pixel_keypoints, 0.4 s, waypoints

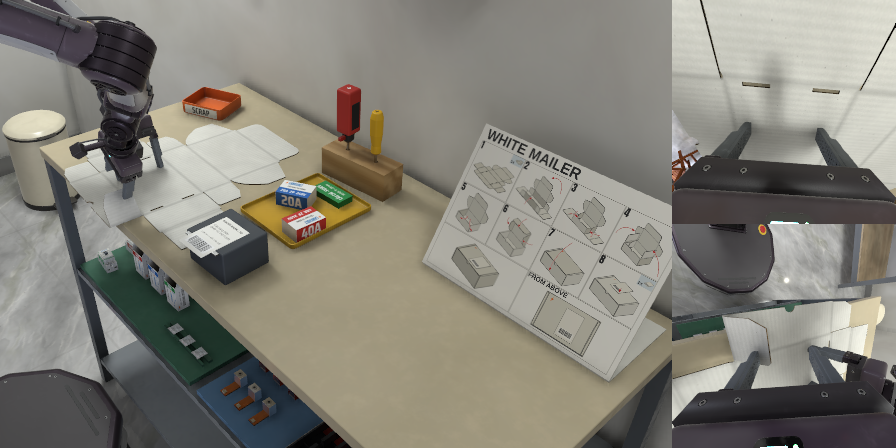R -475 -97 1544, -28 51 81, -55 -78 30, 70. L -468 -131 1684, 19 92 35, 78 -35 51, 92. Base. Camera 886, 1 -82 -58

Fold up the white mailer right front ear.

R325368518345441514324403521 L290351504326412504283435505 B500500500
